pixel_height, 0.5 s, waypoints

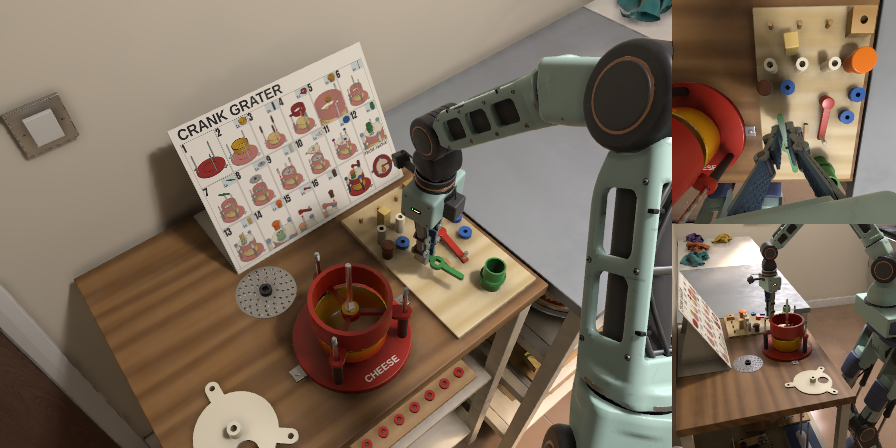R 122 814 609, 0 100 0, 63 0 77, 10. Base. Camera 889, -4 77 64, 100 5 0

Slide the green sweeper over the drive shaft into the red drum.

R422217176500492500497 B500500500
